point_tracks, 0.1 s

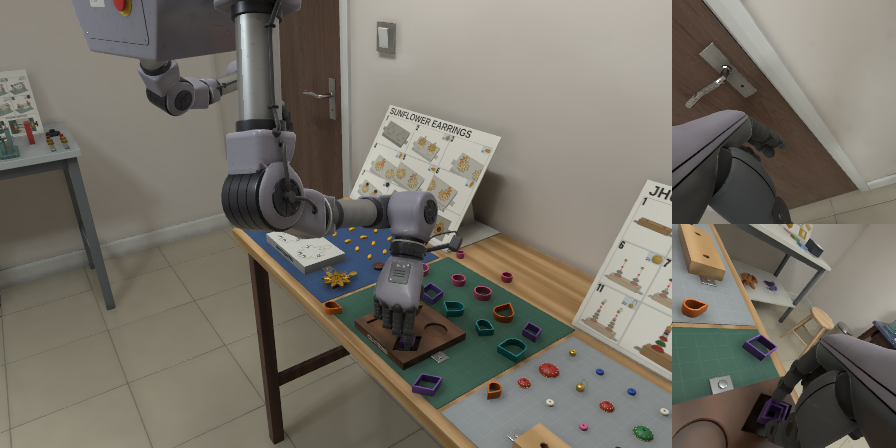R 125 198 908, 1 91 42, -31 40 -86, 8, tips 15 31 125, 22 63 126, 5 43 70, -11 41 62, -27 39 56. L -198 -309 1679, 3 90 44, -67 34 -66, 96, tips 15 12 123, 26 -105 124, 5 -106 125, -16 -106 122, -40 -102 103. Base. Camera 614, -3 -90 -44
0: (408.1, 276.2, 0.858)
1: (406.4, 329.7, 0.920)
2: (403.3, 338.9, 0.896)
3: (0.015, 0.031, 0.125)
4: (0.022, 0.063, 0.126)
5: (0.005, 0.043, 0.070)
6: (-0.011, 0.041, 0.062)
7: (-0.027, 0.039, 0.056)
10: (272.2, 92.4, 1.627)
11: (261.6, 133.1, 1.641)
12: (288.0, 125.4, 1.717)
13: (0.015, 0.012, 0.123)
14: (0.026, -0.105, 0.124)
15: (0.005, -0.106, 0.125)
16: (-0.016, -0.106, 0.122)
17: (-0.040, -0.102, 0.103)
base: (0.000, 0.000, 0.000)

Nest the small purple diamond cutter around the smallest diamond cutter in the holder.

0: (407.7, 277.1, 0.859)
1: (405.4, 331.8, 0.918)
2: (403.3, 338.4, 0.901)
3: (0.016, 0.036, 0.124)
4: (0.022, 0.058, 0.125)
5: (0.005, 0.043, 0.069)
10: (272.3, 92.3, 1.627)
11: (261.7, 133.1, 1.641)
12: (288.1, 125.3, 1.718)
